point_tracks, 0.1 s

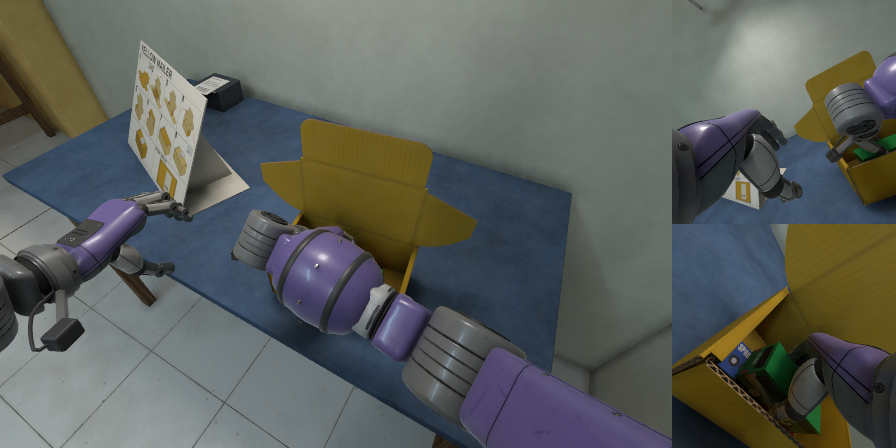R 1 92 648, 39 72 57, 37 -69 62, 48, tips 14 14 124, 22 76 125, 4 76 125, -12 76 122. L -237 25 482, 30 21 93, -22 96 -15, 62, tips 15 -8 125, 21 -85 125, 4 -85 126, -12 -86 122. Base. Head 0 48. Camera 591, 0 -67 -74
0: (309.1, 226.1, 0.579)
1: (329.0, 283.6, 0.627)
2: (341.8, 257.0, 0.669)
3: (0.014, 0.014, 0.124)
4: (0.022, 0.076, 0.125)
5: (0.004, 0.076, 0.125)
6: (-0.012, 0.076, 0.122)
10: (92.3, 222.7, 0.370)
11: (164.8, 267.7, 0.476)
12: (181.1, 213.4, 0.488)
13: (0.015, -0.008, 0.125)
14: (0.021, -0.085, 0.125)
15: (0.004, -0.085, 0.126)
16: (-0.012, -0.086, 0.122)
base: (0.000, 0.000, 0.000)
head: (0.001, 0.836)

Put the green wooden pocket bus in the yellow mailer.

0: (309.1, 226.1, 0.579)
1: (327.7, 286.3, 0.623)
2: (342.8, 254.7, 0.672)
3: (0.015, 0.008, 0.124)
4: (0.022, 0.084, 0.125)
5: (0.004, 0.084, 0.125)
6: (-0.012, 0.085, 0.122)
10: (92.2, 222.7, 0.370)
11: (164.8, 267.6, 0.475)
12: (181.1, 213.3, 0.488)
14: (0.021, -0.086, 0.126)
